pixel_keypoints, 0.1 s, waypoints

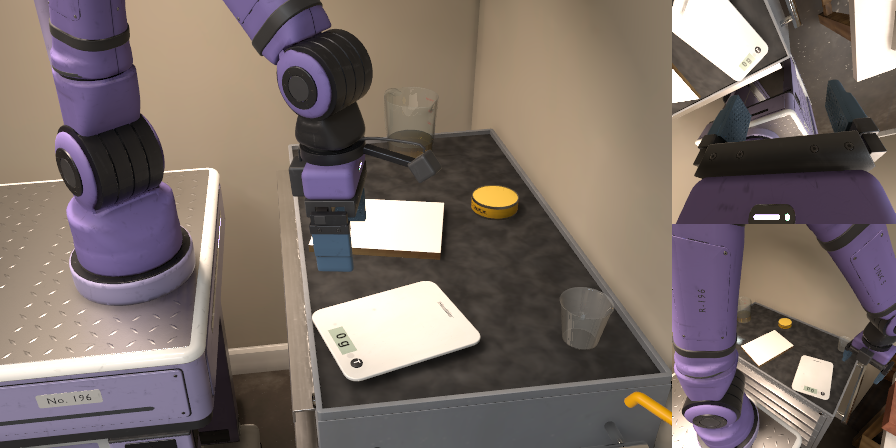R 7 12 793, 10 85 51, -16 52 -84, 94. Camera 714, -4 -85 -52

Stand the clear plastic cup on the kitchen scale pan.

R554378552572480541553555550
